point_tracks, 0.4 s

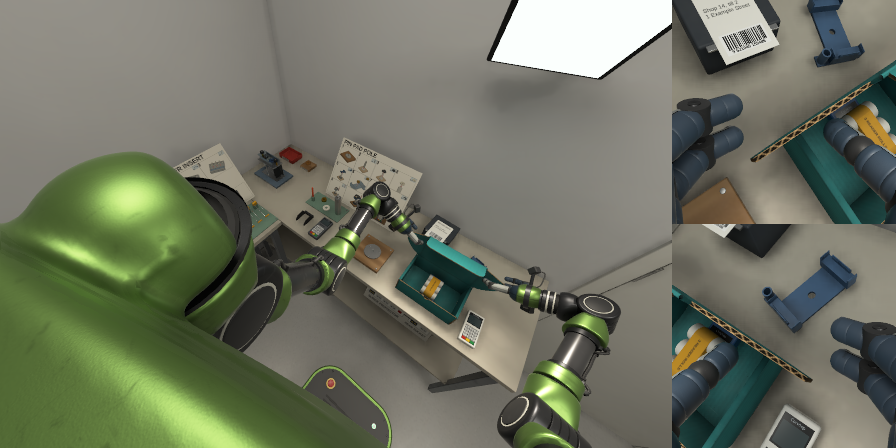R 537 193 794, -9 -8 99, 99 10 10, 60, tips 0 -39 146, 12 38 146, -12 38 147. L 305 42 910, 68 42 61, 21 68 -70, 52, tips 0 35 145, 12 -35 146, -12 -34 146. Base. Camera 928, 0 -61 -79
0: (529.3, 295.2, 0.674)
1: (485.7, 280.4, 0.790)
2: (508.0, 282.2, 0.798)
3: (0.000, -0.039, 0.146)
4: (0.012, 0.038, 0.146)
5: (-0.012, 0.038, 0.147)
10: (398.9, 220.7, 0.838)
11: (419.4, 241.0, 0.885)
12: (411.1, 227.5, 0.936)
13: (0.000, 0.035, 0.145)
14: (0.012, -0.035, 0.146)
15: (-0.012, -0.034, 0.146)
base: (0.000, 0.000, 0.000)

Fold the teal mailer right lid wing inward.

0: (518.0, 289.8, 0.691)
1: (477.3, 276.4, 0.806)
2: (497.8, 278.0, 0.814)
3: (0.000, -0.037, 0.145)
4: (0.012, 0.036, 0.147)
5: (-0.012, 0.035, 0.146)
10: (405.6, 225.4, 0.834)
11: (426.0, 246.2, 0.880)
12: (416.9, 231.6, 0.933)
13: (0.000, 0.037, 0.145)
14: (0.012, -0.036, 0.146)
15: (-0.012, -0.036, 0.146)
